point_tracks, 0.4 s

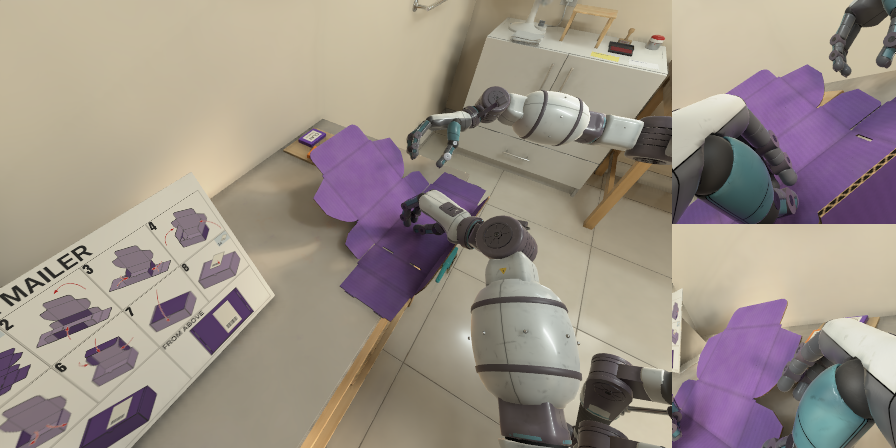R 264 -194 925, -39 92 -7, -92 -39 6, 55, tips 21 20 153, 30 96 155, 6 96 154. L 200 -1 804, -29 32 90, 52 84 -13, 3, tips 22 -47 153, 30 -70 155, 6 -71 154. Base. Camera 1416, 2 -68 -74
0: (442.4, 118.0, 0.933)
1: (439.4, 160.3, 0.922)
2: (414.8, 150.6, 0.927)
3: (0.021, 0.020, 0.153)
4: (0.030, 0.096, 0.155)
5: (0.006, 0.096, 0.154)
10: (443.5, 204.9, 0.696)
11: (417.7, 226.6, 0.803)
12: (412.5, 218.7, 0.806)
13: (0.022, -0.047, 0.153)
14: (0.030, -0.070, 0.155)
15: (0.006, -0.071, 0.154)
base: (0.000, 0.000, 0.000)

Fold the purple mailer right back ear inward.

0: (445.2, 117.5, 0.918)
1: (438.4, 161.8, 0.931)
2: (417.0, 150.9, 0.915)
3: (0.021, 0.021, 0.153)
4: (0.030, 0.095, 0.155)
10: (442.2, 208.0, 0.702)
11: (418.8, 232.4, 0.807)
12: (409.8, 218.8, 0.813)
13: (0.018, -0.030, 0.156)
15: (0.006, -0.070, 0.153)
